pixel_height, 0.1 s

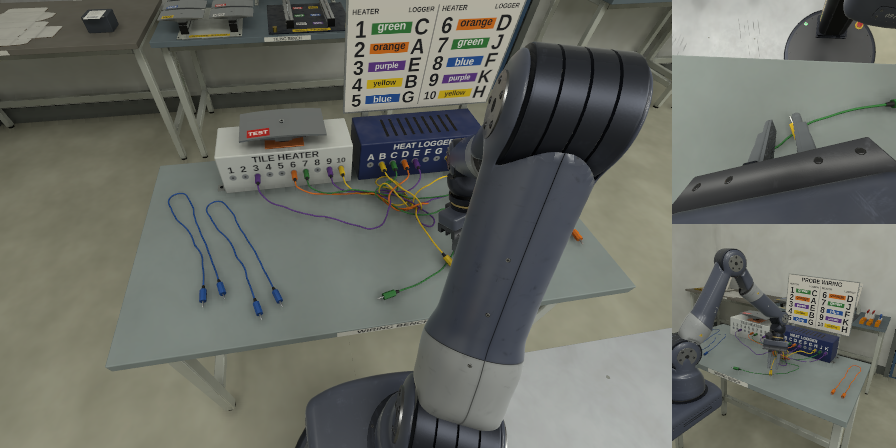R 289 590 410, 18 93 -31, -87 0 -49, 26. Base. Head -9 50. Camera 648, 1 77 64, 100 -1 0

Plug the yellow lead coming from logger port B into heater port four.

R457252049510492507492
